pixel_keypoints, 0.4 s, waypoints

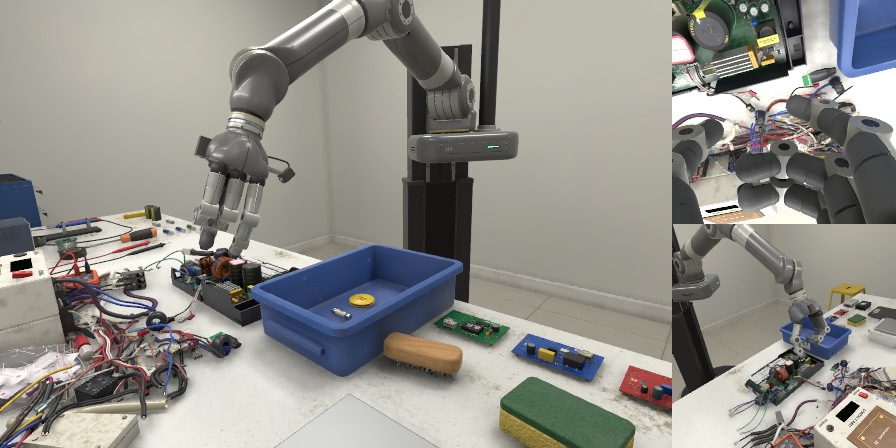R -190 26 612, -22 97 -10, 48 2 -87, 25, tips 0 -72 175, 30 11 178, 0 -24 130, -30 -24 130. Camera 293, -5 -97 -23

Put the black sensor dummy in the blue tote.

R396417499375523495379526502t500503500i500500501m500500500r500500500
